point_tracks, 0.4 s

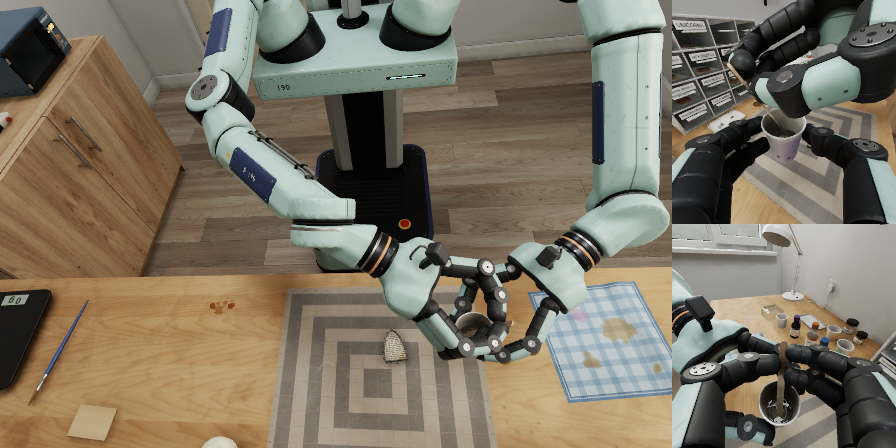R 221 140 530, 86 51 1, -45 77 -46, 3, tips 0 -15 158, 15 11 159, -15 11 159. L 212 166 597, -75 65 9, -51 -66 55, 41, tips 0 33 176, 15 -31 178, -15 -30 178. Camera 744, -14 -57 -81
0: (422.7, 280.9, 0.529)
1: (500.8, 318.8, 0.535)
2: (496.5, 333.7, 0.525)
3: (0.000, -0.015, 0.158)
4: (0.015, 0.011, 0.159)
5: (-0.015, 0.011, 0.159)
10: (537.1, 281.4, 0.586)
11: (460.5, 316.0, 0.613)
12: (488.6, 348.5, 0.580)
13: (0.000, 0.033, 0.176)
14: (0.015, -0.031, 0.178)
15: (-0.015, -0.030, 0.178)

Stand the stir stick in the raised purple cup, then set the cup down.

0: (420.3, 283.5, 0.540)
1: (496.5, 321.2, 0.546)
2: (492.6, 334.4, 0.537)
3: (0.000, -0.013, 0.157)
4: (0.015, 0.009, 0.159)
5: (-0.015, 0.009, 0.159)
10: (536.9, 281.4, 0.586)
11: (461.1, 316.9, 0.612)
12: (487.4, 347.4, 0.581)
13: (0.000, 0.031, 0.176)
14: (0.015, -0.029, 0.178)
15: (-0.015, -0.029, 0.178)
